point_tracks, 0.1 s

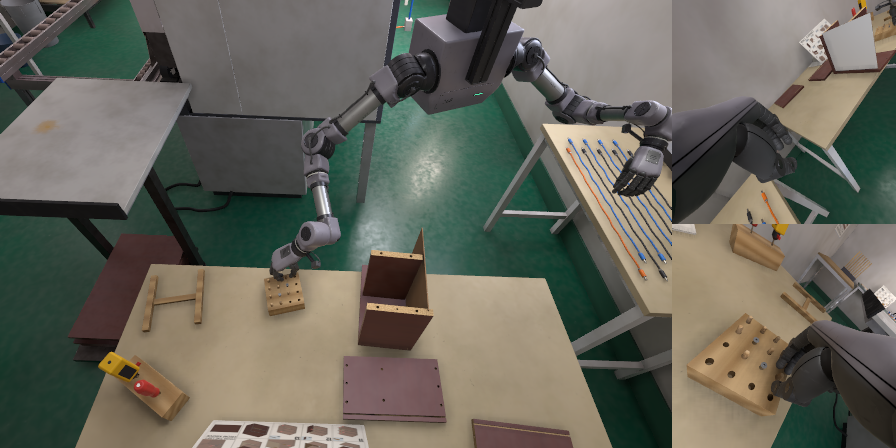R -170 178 1158, -3 61 79, -97 16 -16, 18, tips 15 31 124, 22 64 125, 5 63 125, -11 40 66, -27 37 60. L 909 -117 1090, -16 71 69, 45 -57 69, 19, tips 15 -30 124, 22 -64 126, 5 -64 125, -12 -65 122, -32 -65 109. Base. Camera 1855, 3 -61 -79
0: (281.9, 256.4, 1.063)
1: (290.7, 274.0, 1.161)
2: (279.7, 276.1, 1.155)
3: (0.015, 0.031, 0.124)
4: (0.022, 0.064, 0.125)
5: (0.005, 0.063, 0.125)
6: (-0.011, 0.040, 0.066)
7: (-0.027, 0.037, 0.060)
10: (646.3, 155.2, 1.007)
11: (616.1, 183.7, 1.103)
12: (617.7, 189.8, 1.076)
13: (0.015, -0.030, 0.124)
14: (0.022, -0.064, 0.126)
15: (0.005, -0.064, 0.125)
16: (-0.012, -0.065, 0.122)
17: (-0.032, -0.065, 0.109)
base: (0.000, 0.000, 0.000)

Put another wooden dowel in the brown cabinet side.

0: (281.9, 256.8, 1.065)
1: (290.6, 274.3, 1.163)
2: (279.6, 276.4, 1.157)
4: (0.021, 0.063, 0.125)
10: (646.3, 155.3, 1.007)
11: (616.1, 183.8, 1.103)
12: (617.7, 189.8, 1.076)
13: (0.015, -0.029, 0.125)
16: (-0.012, -0.064, 0.122)
